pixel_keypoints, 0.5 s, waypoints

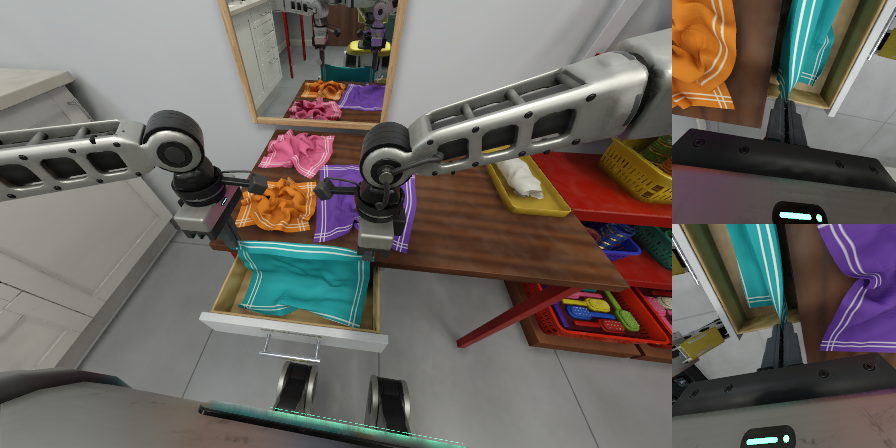R 61 55 426, 0 65 76, 11 -75 65, 2. L -206 31 445, 0 66 75, -12 75 -65, 2. Base. Head 8 50. Camera 1159, 0 -64 -77

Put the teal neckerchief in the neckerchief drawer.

R532558596525632521526621519 L378536592392610522396599520 E500500
